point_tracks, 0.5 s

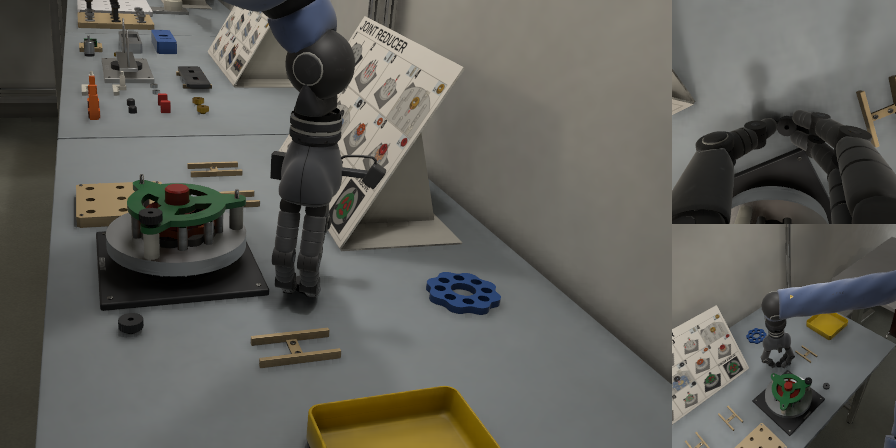R -39 61 897, -8 91 41, -20 39 -90, 19, tips 0 -21 177, 15 21 178, -15 20 178. Base. Camera 450, 8 -91 -41
0: (310.6, 183.2, 0.847)
1: (307.7, 265.0, 0.914)
2: (300.3, 278.9, 0.880)
3: (0.000, -0.021, 0.177)
4: (0.015, 0.021, 0.178)
5: (-0.015, 0.020, 0.178)
base: (0.000, 0.000, 0.000)

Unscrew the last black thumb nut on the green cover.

0: (311.0, 183.7, 0.848)
1: (309.7, 262.5, 0.923)
2: (298.7, 282.6, 0.873)
3: (0.000, -0.030, 0.177)
4: (0.015, 0.028, 0.178)
5: (-0.015, 0.028, 0.178)
